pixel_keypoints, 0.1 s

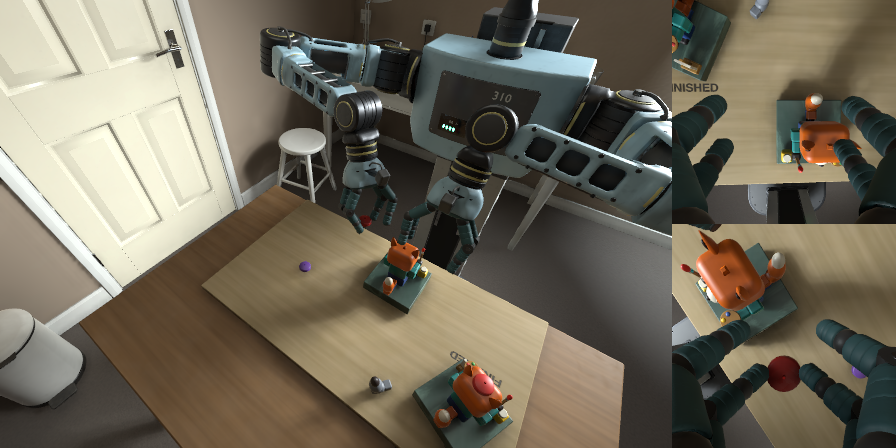R 70 -7 654, 14 90 41, -93 26 -27, 45, tips 19 -31 131, 19 30 131, -19 19 129, -19 -20 129. L 172 44 558, -27 85 46, -80 -47 39, 80, tips 19 48 131, 19 -48 131, -19 -48 131, -19 48 131. Base. Camera 650, 1 -70 -71

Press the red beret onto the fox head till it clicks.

R557419421578494441552515421t500500500i500500500m500485494r500515494 L666479402602547416655593416t500500500i500501500m500499500r500500500 B500500500
